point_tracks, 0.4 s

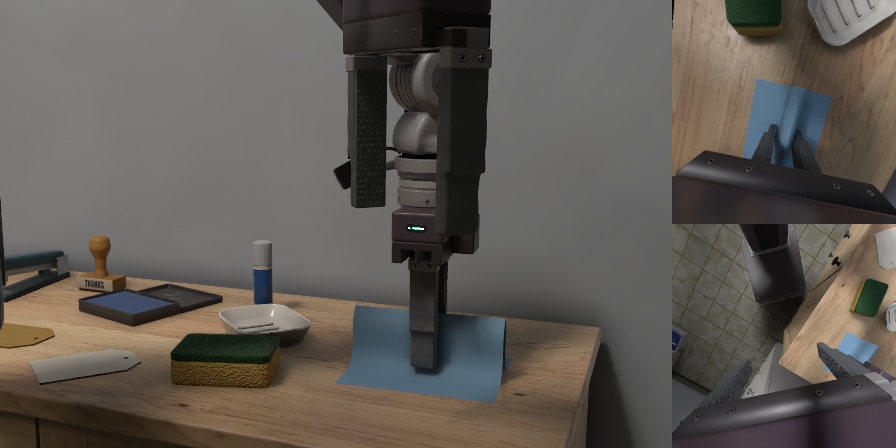R 47 -15 534, 0 99 17, -40 -15 91, 110. L 90 123 799, 0 99 17, 33 -16 93, 26. Camera 1038, 0 -99 -17
0: (410.3, 12.5, 0.515)
1: (459.8, 214.3, 0.476)
2: (364.6, 188.7, 0.593)
10: (429.2, 227.6, 0.779)
11: (432.1, 341.0, 0.820)
12: (421.5, 355.1, 0.777)

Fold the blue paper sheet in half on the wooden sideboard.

0: (409.6, 12.3, 0.514)
1: (459.3, 214.4, 0.475)
2: (364.1, 188.7, 0.593)
10: (430.0, 193.3, 0.773)
11: (431.0, 311.0, 0.808)
12: (423.9, 319.5, 0.778)
